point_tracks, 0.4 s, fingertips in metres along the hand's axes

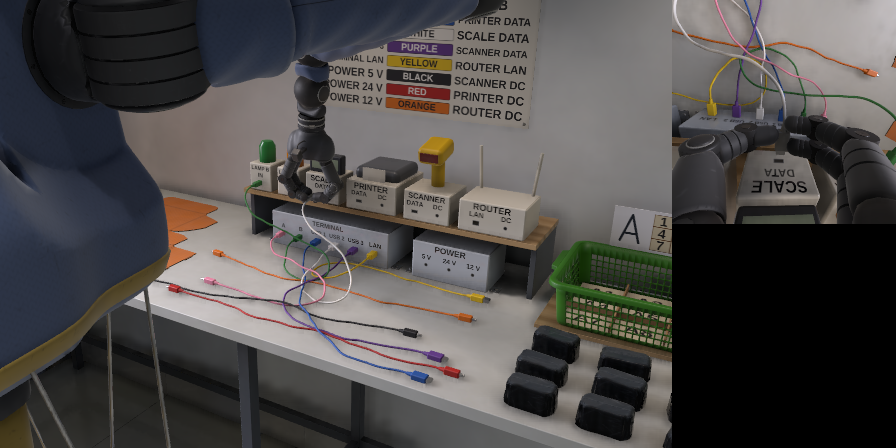R -59 -57 1593, -3 87 49, -90 -24 37, 7, tips 0 -18 159, 15 10 159, -15 14 160. Base. Camera 662, 0 -94 -35
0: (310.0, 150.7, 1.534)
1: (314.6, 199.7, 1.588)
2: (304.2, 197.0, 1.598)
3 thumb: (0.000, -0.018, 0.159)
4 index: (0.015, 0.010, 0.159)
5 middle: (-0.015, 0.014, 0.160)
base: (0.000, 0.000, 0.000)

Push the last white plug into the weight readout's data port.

0: (310.4, 150.4, 1.536)
1: (313.8, 199.0, 1.591)
2: (306.2, 197.0, 1.599)
3 thumb: (0.000, -0.004, 0.150)
4 index: (0.015, 0.000, 0.154)
5 middle: (-0.015, 0.003, 0.154)
base: (0.000, 0.000, -0.001)
